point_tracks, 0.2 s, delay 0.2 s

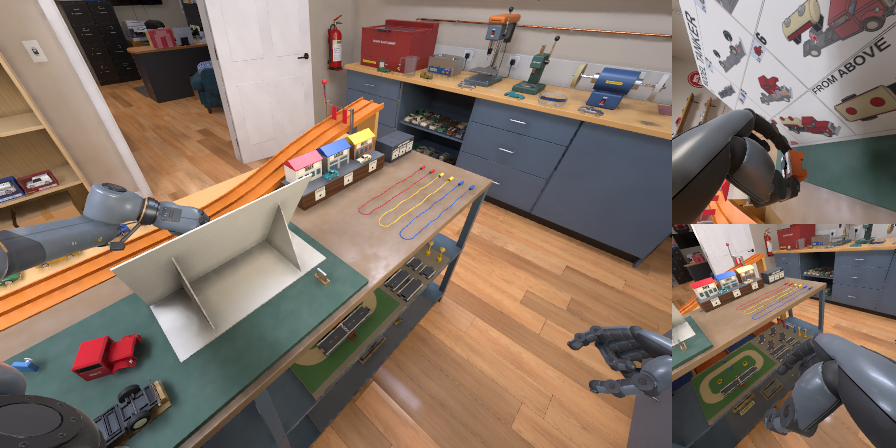R 405 224 442, -68 49 55, 27 -53 81, 30, tips 17 14 124, 26 78 125, 6 44 75, -13 40 67. L -355 29 758, 15 32 93, -99 2 15, 16, tips 16 -24 124, 26 -69 125, 6 -45 64, -13 -42 57. Base. Camera 617, 0 -76 -65
0: (694.7, 344.8, 0.376)
1: (598.1, 379.6, 0.421)
2: (583.0, 349.9, 0.462)
3: (0.017, 0.014, 0.124)
4: (0.026, 0.078, 0.125)
5: (0.006, 0.044, 0.075)
6: (-0.013, 0.040, 0.067)
10: (174.3, 218.9, 0.646)
11: (198.5, 233.9, 0.761)
12: (210.7, 233.7, 0.755)
13: (0.016, -0.024, 0.124)
14: (0.026, -0.069, 0.125)
15: (0.006, -0.045, 0.064)
16: (-0.013, -0.042, 0.057)
base: (0.000, 0.000, 0.000)

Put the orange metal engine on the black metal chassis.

0: (694.7, 344.7, 0.376)
1: (598.0, 379.5, 0.421)
2: (583.1, 349.9, 0.462)
3: (0.017, 0.015, 0.124)
4: (0.027, 0.078, 0.125)
10: (174.1, 199.9, 0.634)
11: (201.4, 218.0, 0.748)
12: (208.6, 217.8, 0.745)
13: (0.018, -0.033, 0.122)
14: (0.025, -0.061, 0.123)
15: (0.006, -0.045, 0.063)
16: (-0.013, -0.043, 0.056)
